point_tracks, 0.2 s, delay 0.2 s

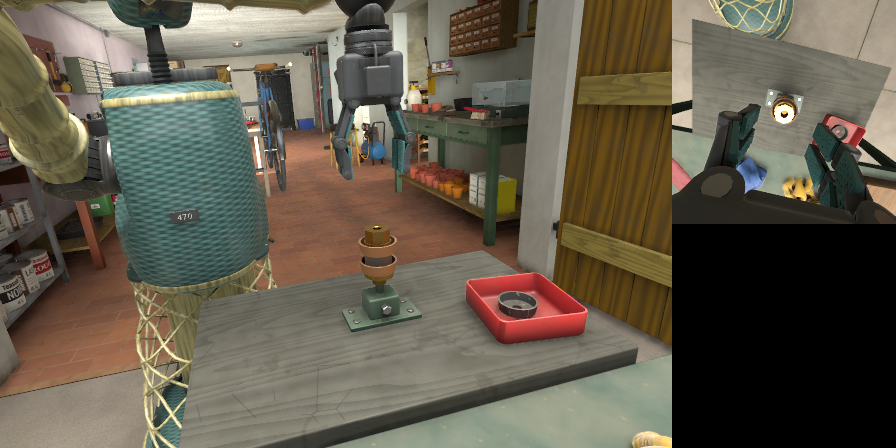R 54 -87 573, 7 94 33, 98 -12 13, 70. Camera 362, -8 -94 -33
0: (368.4, 74.7, 0.534)
1: (341.8, 165.9, 0.567)
2: (401.9, 159.7, 0.579)

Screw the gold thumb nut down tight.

done
